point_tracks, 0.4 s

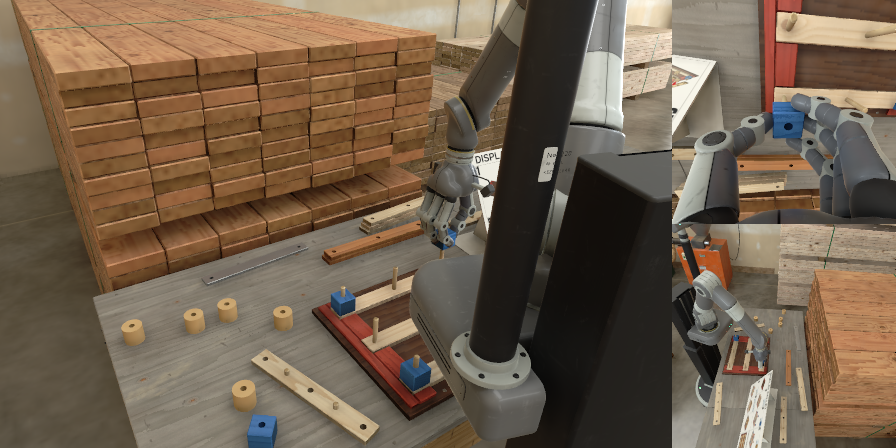R 257 18 1151, -6 89 45, -84 20 -50, 34, tips 0 -25 176, 30 17 176, 0 32 179, -30 14 175. Base. Camera 701, 0 -88 -48
0: (453.4, 182.9, 1.097)
1: (453.3, 228.3, 1.165)
2: (436.5, 233.0, 1.138)
3: (0.000, -0.025, 0.176)
4: (0.030, 0.017, 0.176)
5: (0.000, 0.032, 0.179)
6: (-0.030, 0.014, 0.175)
base: (0.000, 0.000, 0.000)

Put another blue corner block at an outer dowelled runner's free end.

0: (453.1, 186.4, 1.099)
1: (450.9, 232.2, 1.162)
2: (438.3, 235.3, 1.144)
3: (0.000, -0.011, 0.171)
5: (0.000, 0.008, 0.171)
6: (-0.030, 0.015, 0.175)
